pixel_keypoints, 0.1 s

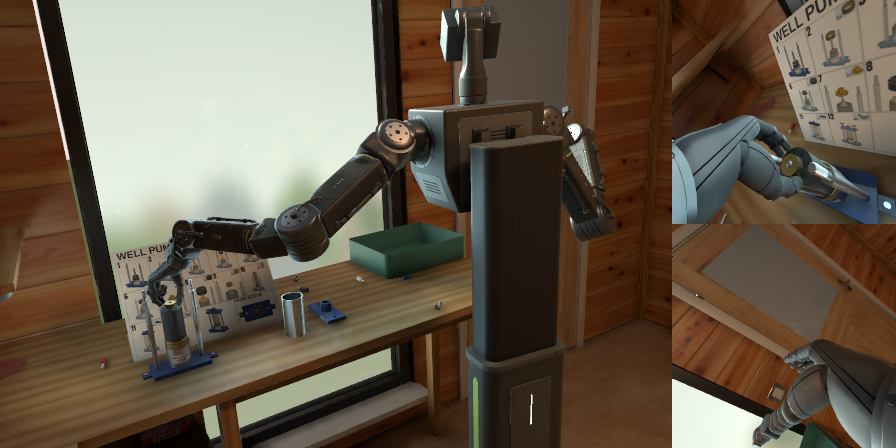R 619 -315 1703, -87 -18 45, 48 -11 87, 81, tips 13 -10 103, 18 89 104, 3 90 105, -11 90 102, -24 88 86. L -408 189 1267, 8 96 26, 98 -2 -22, 34, tips 13 -16 104, 20 -63 105, 5 -63 105, -8 -34 56, -18 -33 50. Base. Camera 656, -8 -96 -26

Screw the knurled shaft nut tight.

R724362500 L326544500346613502322614499t500500500i500500500m500500500r500500500l500500500 B500500500
